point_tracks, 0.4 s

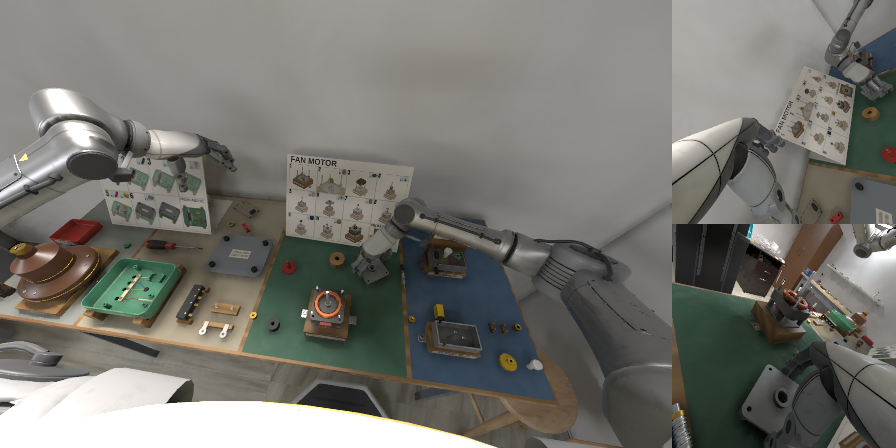R 121 143 744, -2 66 75, -90 31 -30, 83, tips 11 2 133, 26 101 135, 7 101 135, -11 43 72. L -318 -116 556, -5 43 90, -77 56 -30, 104, tips 9 10 133, 25 -112 135, 7 -113 135, -11 -113 131. Base. Head 7 49. Camera 682, 0 -66 -75
0: (376.9, 244.9, 0.654)
1: (384.3, 260.4, 0.760)
2: (357.8, 272.0, 0.729)
3: (0.011, 0.002, 0.133)
4: (0.026, 0.101, 0.135)
5: (0.007, 0.101, 0.135)
6: (-0.011, 0.043, 0.072)
10: (178.8, 139.3, 0.448)
11: (182.6, 189.0, 0.537)
12: (229.8, 164.4, 0.575)
13: (0.009, 0.010, 0.133)
14: (0.025, -0.112, 0.135)
15: (0.007, -0.113, 0.135)
16: (-0.011, -0.113, 0.131)
base: (0.000, 0.000, 0.000)
head: (0.129, 0.850)

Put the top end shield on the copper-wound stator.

0: (376.9, 244.8, 0.654)
1: (382.2, 261.4, 0.757)
2: (360.1, 271.0, 0.731)
3: (0.012, 0.028, 0.133)
4: (0.025, 0.090, 0.137)
5: (0.006, 0.090, 0.135)
6: (-0.011, 0.043, 0.067)
10: (178.7, 139.4, 0.448)
11: (182.6, 189.1, 0.537)
12: (229.8, 164.4, 0.575)
